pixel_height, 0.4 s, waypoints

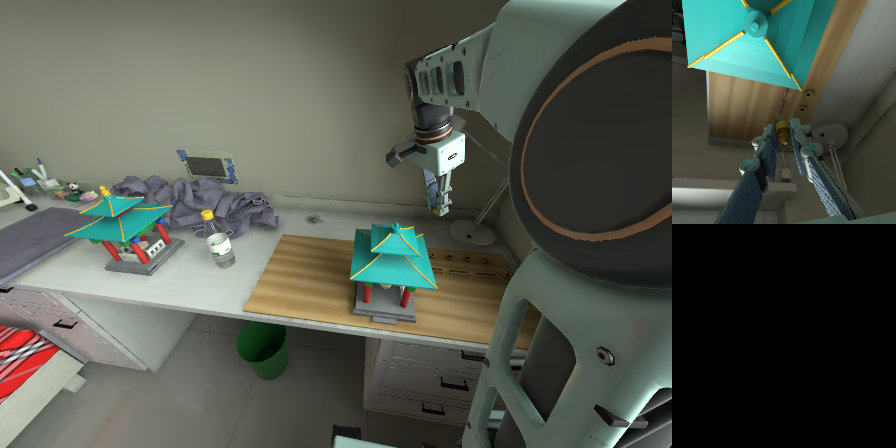R 246 284 464, 35 93 14, -37 0 93, 18. Base. Camera 589, 0 59 80, 100 0 0

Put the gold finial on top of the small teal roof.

R413195343499500501482 B500500500
